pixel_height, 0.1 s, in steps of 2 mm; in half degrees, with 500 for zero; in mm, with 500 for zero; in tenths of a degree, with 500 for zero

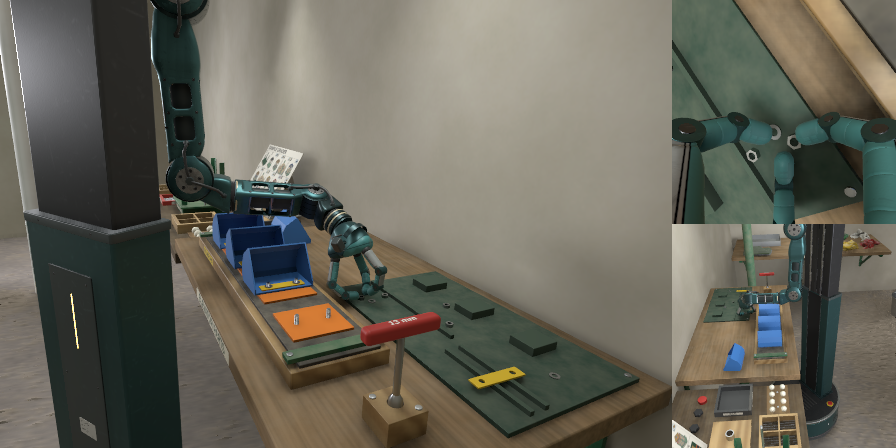R 78 376 830, 32 89 -31, -65 45 62, 25, tips 0 -21 136, 18 10 136, -18 10 136. Base. Camera 1242, 1 26 97, 100 -4 0

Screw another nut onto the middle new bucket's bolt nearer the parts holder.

R364299430501499500501t500500500i500500500m500500500 B500500500
